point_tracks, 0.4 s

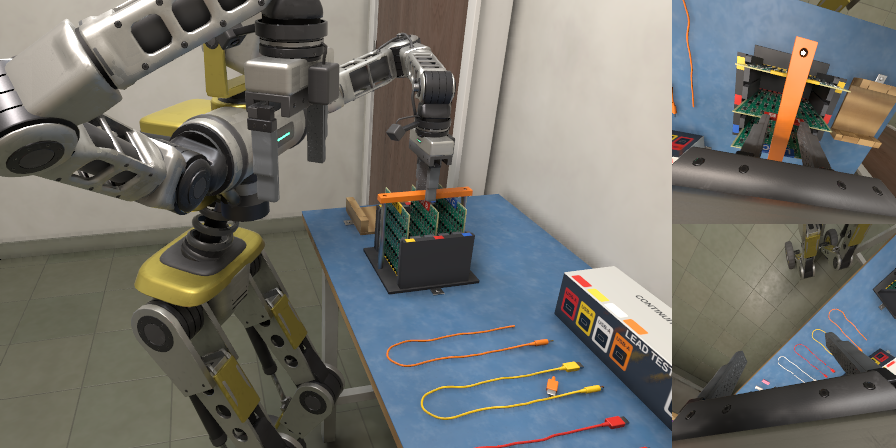R -45 -60 588, -2 89 45, 37 -42 83, 110. L 184 -69 1110, -2 89 45, -24 -44 87, 40. Base. Camera 617, 2 -89 -45
0: (291.1, 53.3, 0.533)
1: (265.1, 189.7, 0.533)
2: (317.0, 149.5, 0.642)
10: (430.5, 132.4, 1.056)
11: (419.4, 183.7, 1.136)
12: (430.6, 195.0, 1.084)
base: (0.000, 0.000, 0.000)

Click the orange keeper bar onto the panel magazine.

0: (291.0, 53.6, 0.533)
1: (265.0, 190.0, 0.534)
2: (316.9, 149.8, 0.642)
10: (427.4, 101.7, 1.039)
11: (416.3, 156.0, 1.119)
12: (427.5, 166.1, 1.067)
